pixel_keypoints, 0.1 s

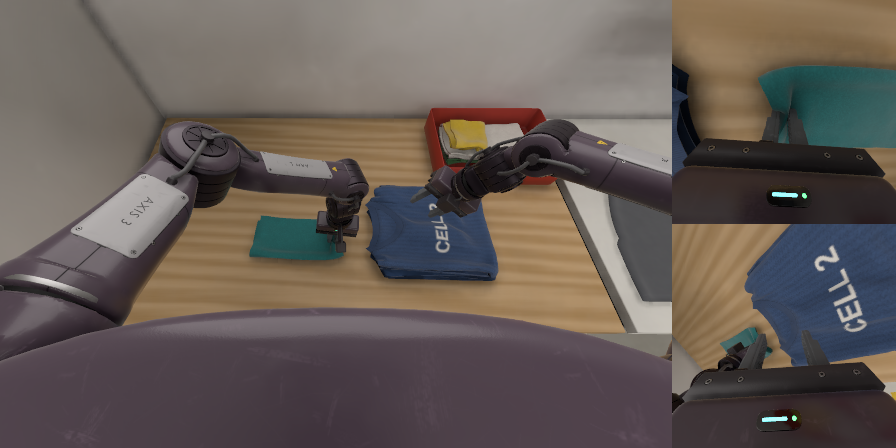R 222 -46 664, -35 25 90, 79 59 15, 50. L -8 44 801, -12 46 88, -99 -11 -8, 11. Base. Head 0 62. Camera 746, 0 -47 -88

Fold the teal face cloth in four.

R624445500 L499494503491521503498522502 B500500500
